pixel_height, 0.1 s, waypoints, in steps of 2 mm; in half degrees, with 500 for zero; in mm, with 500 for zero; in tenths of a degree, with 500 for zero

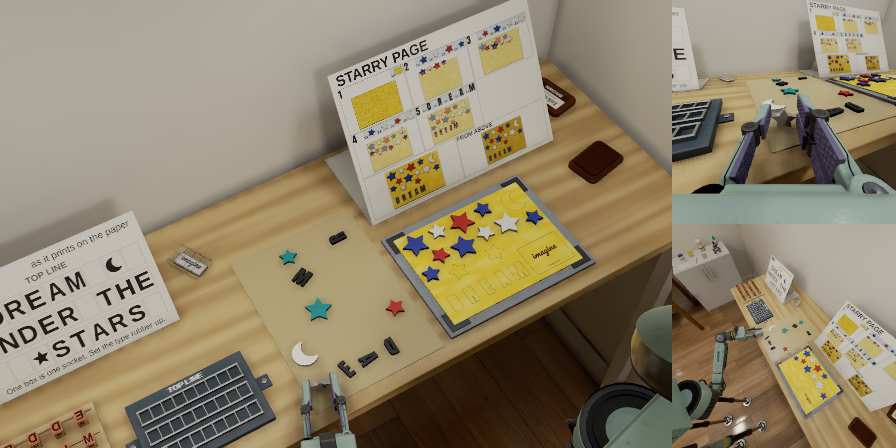R -82 1267 606, -13 5 99, 99 0 13, 32. Base. Camera 2147, -4 80 60, 100 5 0

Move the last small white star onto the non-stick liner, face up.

R321393439499501500498 B500500500
